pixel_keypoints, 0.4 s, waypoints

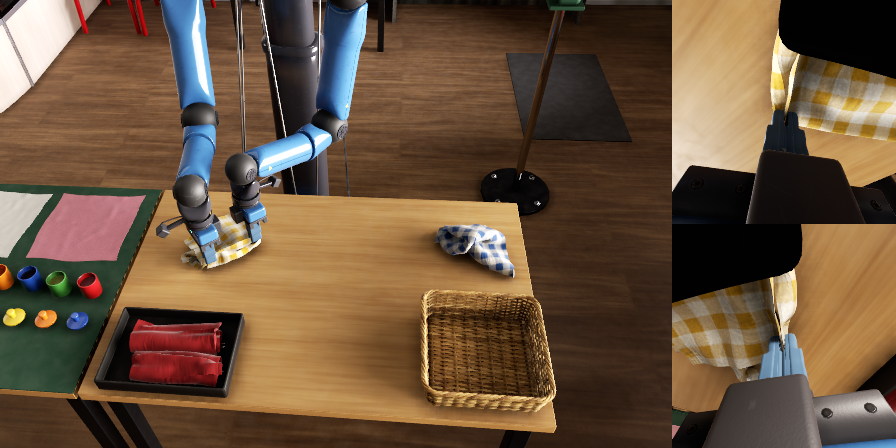R -321 83 1484, 4 71 70, 55 57 -61, 4. L -212 29 1530, 5 71 71, -55 -57 61, 2. Base. Camera 1156, -3 -70 -72

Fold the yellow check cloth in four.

R361487495369535495374546491 L409455497414503496419513492 B500500500
